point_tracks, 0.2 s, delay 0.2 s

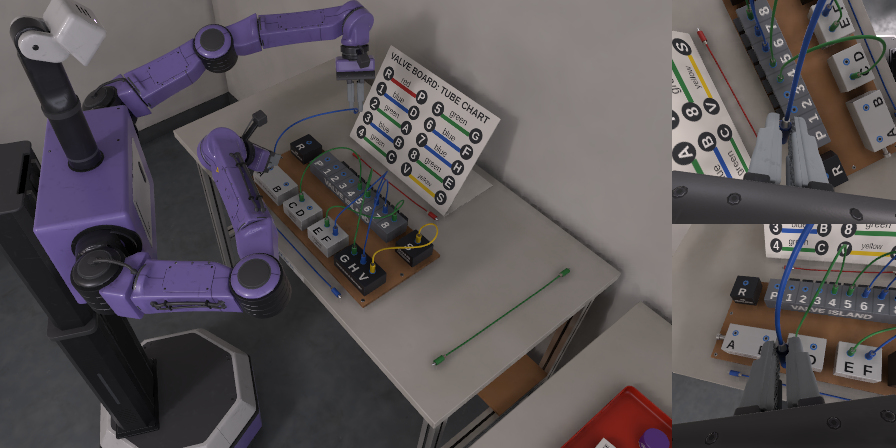R -152 -156 1402, 40 -2 92, 84 40 -36, 11. L 51 -300 1520, 3 89 45, -100 4 -1, 11. Base. Camera 2045, -2 -65 -76
0: (242.7, 152.6, 1.292)
1: (265.0, 154.5, 1.408)
2: (275.8, 159.3, 1.397)
10: (353.9, 57.4, 1.465)
11: (348.7, 105.5, 1.520)
12: (361.0, 105.0, 1.520)
base: (0.000, 0.000, 0.000)

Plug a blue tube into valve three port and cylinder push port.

0: (238.8, 150.6, 1.317)
1: (265.6, 148.7, 1.427)
2: (272.3, 151.8, 1.419)
10: (343.8, 59.5, 1.492)
11: (346.9, 108.3, 1.520)
12: (354.6, 107.0, 1.522)
base: (0.000, 0.000, -0.001)
